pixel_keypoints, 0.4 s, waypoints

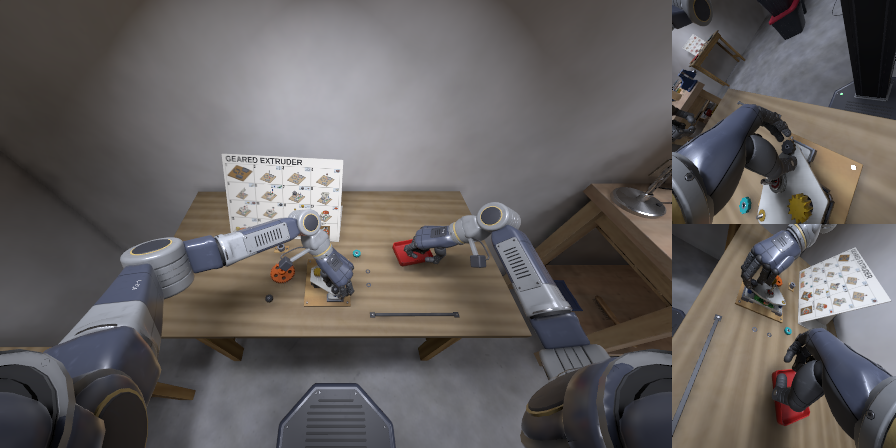R 251 105 702, 0 64 77, -94 -26 22, 10, tips 17 29 107, 18 65 108, 6 43 74, -10 40 66, -21 39 60. L -2 191 700, -1 64 77, -79 -47 39, 31, tips 15 -23 125, 24 -70 126, 6 -69 126, -10 -41 59, -22 -41 53. Base. Head 0 50. Camera 733, 0 -64 -77

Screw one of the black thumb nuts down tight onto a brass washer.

R595514499t500500500i500500500m500500500r500500500l501500500 L500564499489595482509593515t500500500i500499500m500499500r500501506l501501505 B500500500
